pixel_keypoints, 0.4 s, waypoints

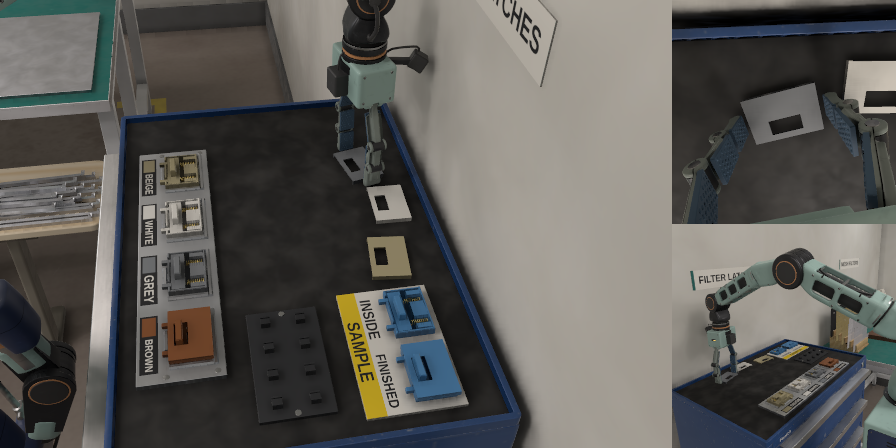R 35 -107 1156, -3 74 67, 40 62 -67, 87. Camera 716, 2 -74 -67

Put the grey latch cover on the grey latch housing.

R525302501510375497534424505
